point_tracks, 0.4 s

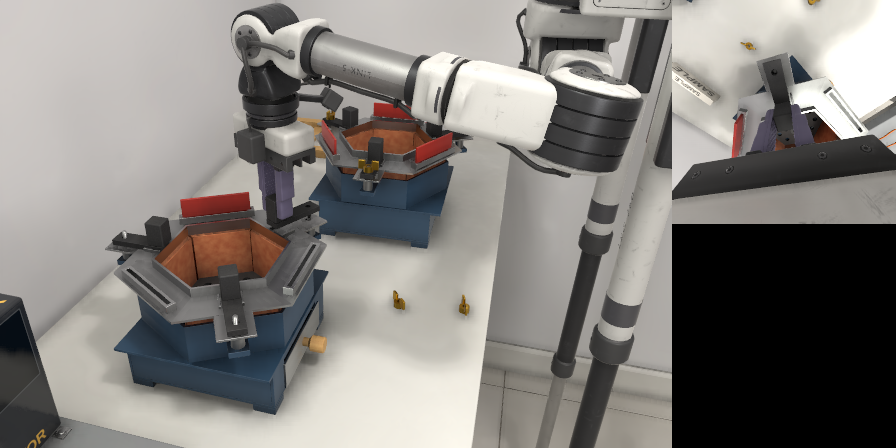R -79 -26 838, 1 87 50, 68 36 -64, 21. Base. Camera 1369, 0 -87 -50
0: (271.1, 118.9, 0.778)
1: (267.1, 198.5, 0.852)
2: (286.0, 209.1, 0.825)
base: (0.000, 0.000, 0.000)

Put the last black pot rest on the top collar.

0: (271.5, 126.3, 0.783)
1: (272.3, 207.5, 0.850)
2: (281.4, 212.7, 0.837)
